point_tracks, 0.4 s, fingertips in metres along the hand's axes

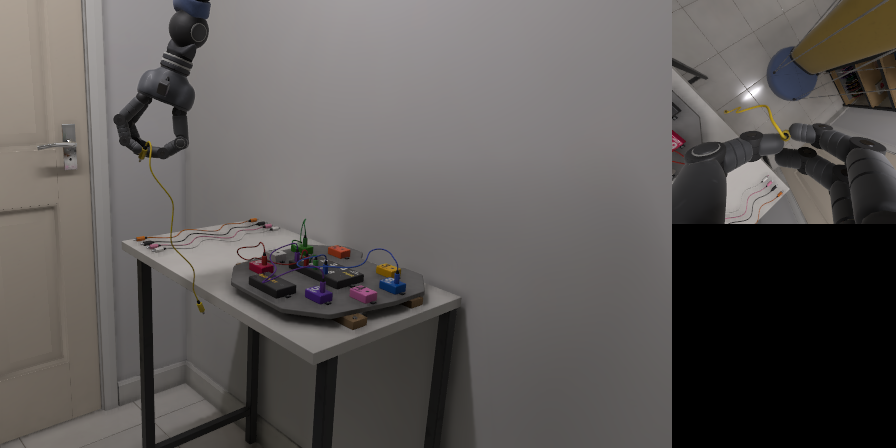R -388 -142 1207, -37 92 13, -92 -35 -15, 0, tips 0 -12 159, 15 15 161, -15 0 156. Base. Camera 1335, 6 -96 -27
0: (163.5, 97.3, 1.192)
1: (148.3, 155.0, 1.209)
2: (138.7, 151.4, 1.206)
3 thumb: (0.000, -0.012, 0.159)
4 index: (0.015, 0.015, 0.161)
5 middle: (-0.015, 0.000, 0.156)
base: (0.000, 0.000, 0.000)

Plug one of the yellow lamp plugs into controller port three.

0: (202.0, 132.9, 1.182)
1: (184.8, 190.7, 1.192)
2: (177.1, 187.0, 1.198)
3 thumb: (0.000, 0.003, 0.150)
4 index: (0.015, -0.005, 0.150)
5 middle: (-0.015, -0.004, 0.154)
